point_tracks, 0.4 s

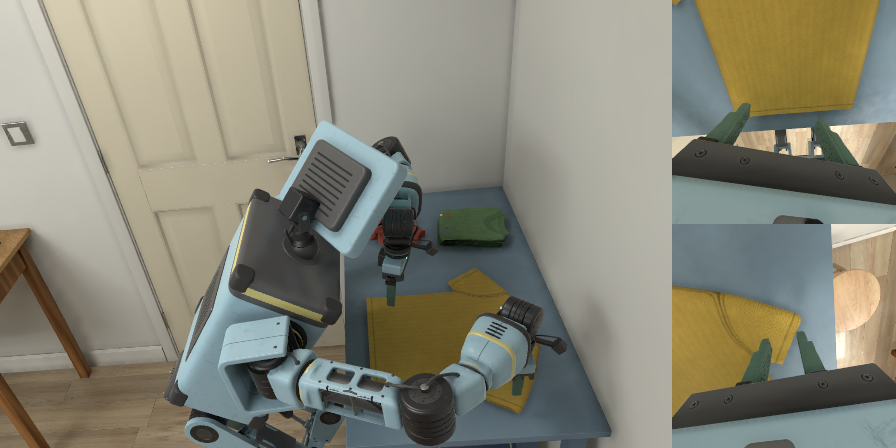R 408 363 1305, 11 82 57, -1 57 -82, 36. L 154 167 1471, 3 82 58, -31 56 -77, 90. Base. Camera 1157, -11 -81 -57
0: (517.2, 344.9, 1.237)
1: (510.3, 371.7, 1.328)
2: (516.3, 391.3, 1.282)
10: (396.1, 251.0, 1.402)
11: (389.7, 301.7, 1.429)
12: (399.6, 274.3, 1.514)
base: (0.000, 0.000, 0.000)

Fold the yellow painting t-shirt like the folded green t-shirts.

0: (517.1, 346.1, 1.238)
1: (510.2, 372.8, 1.329)
2: (516.1, 392.4, 1.284)
10: (398.6, 269.4, 1.392)
11: (389.5, 317.2, 1.429)
12: (406.9, 293.7, 1.495)
